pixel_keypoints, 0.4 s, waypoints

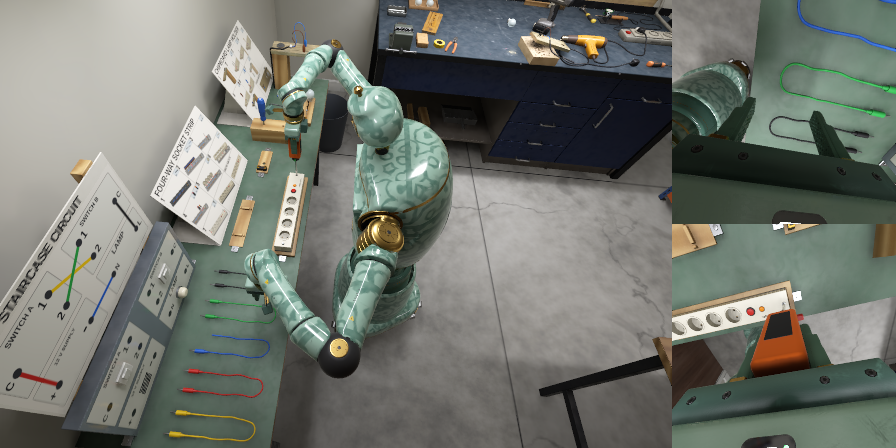R -147 -283 1237, -5 55 83, 9 -83 56, 42. L -197 223 1036, -6 56 83, -100 -9 -1, 72. Base. Camera 1085, 6 -56 -83

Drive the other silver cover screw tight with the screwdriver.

R457343502457390504460375499 L430583500419605500449610500 B500500500
